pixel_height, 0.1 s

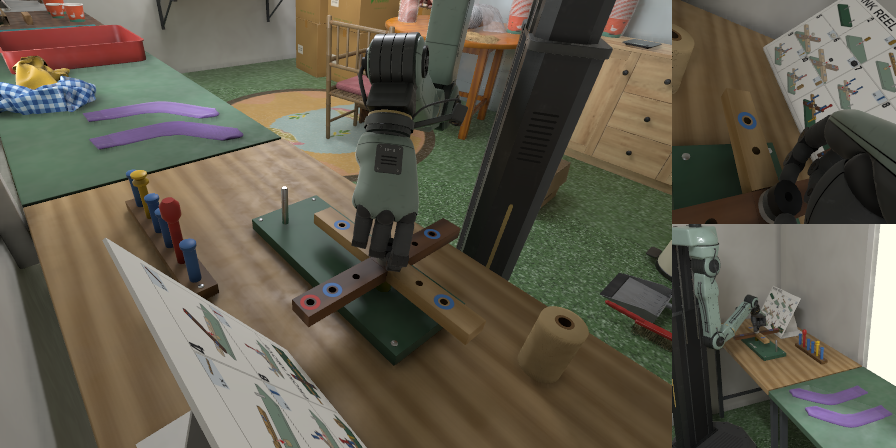R 89 360 427, -3 100 2, -10 1 -99, 11, tips 17 36 130, 28 79 131, 8 53 84, -14 50 75. Base. Camera 448, 3 59 81, 100 -5 0

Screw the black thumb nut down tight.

R384252089500500500489t507508496i498490496m500500500r500500500 B500500500
